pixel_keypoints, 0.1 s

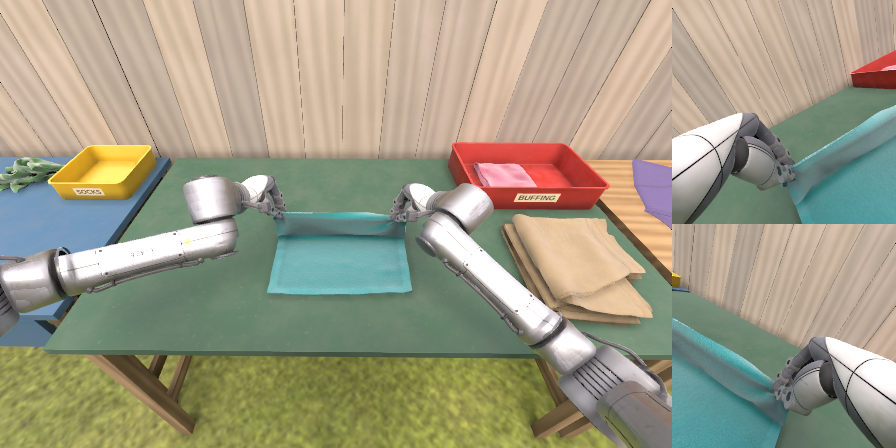R 157 -15 794, -26 52 81, -8 -85 51, 0, tips 19 50 132, 26 57 135, 7 61 137, -11 53 132. L -140 -31 774, 27 52 81, -11 85 -51, 0, tips 17 -43 135, 23 -57 136, 9 -54 137, -12 -51 131. Base. Head 0 43. Camera 646, 0 -73 -68

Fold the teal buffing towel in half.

R586470481562511491560500489t502523489i496484492m499487494r500500500 L416462472441505484442494482t504463482i498520491m497512494r500500500 B500500500 E501500
